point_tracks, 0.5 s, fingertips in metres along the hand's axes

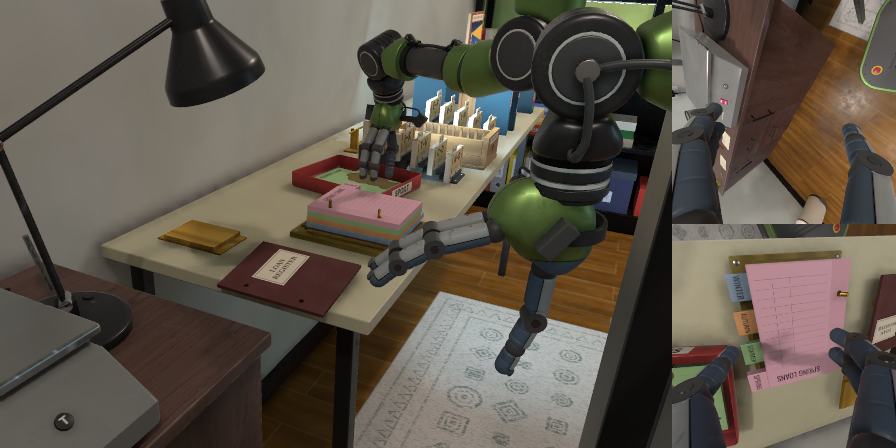R 90 -108 1204, -13 98 18, -42 11 -90, 100, tips 0 -59 146, 12 57 147, -12 58 147. L 100 80 520, -61 70 36, 79 59 18, 126, tips 0 75 145, 12 -74 147, -12 -74 147. Base. Camera 1286, 3 -92 -39
0: (387.0, 111.9, 1.183)
1: (388.3, 170.0, 1.258)
2: (367.6, 171.4, 1.150)
3 thumb: (0.000, -0.059, 0.146)
4 index: (0.012, 0.057, 0.147)
5 middle: (-0.012, 0.058, 0.147)
10: (547.2, 218.0, 0.477)
11: (506.9, 358.2, 0.533)
12: (383.8, 265.8, 0.507)
13 thumb: (0.000, 0.075, 0.145)
14 index: (0.012, -0.074, 0.147)
15 middle: (-0.012, -0.074, 0.147)
base: (0.000, 0.000, 0.000)

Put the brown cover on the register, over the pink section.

0: (376.4, 113.6, 1.126)
1: (383.5, 165.7, 1.222)
2: (360.5, 181.2, 1.121)
3 thumb: (0.000, -0.060, 0.146)
4 index: (0.012, 0.058, 0.147)
10: (547.0, 217.8, 0.477)
11: (506.8, 358.0, 0.534)
12: (383.7, 265.6, 0.507)
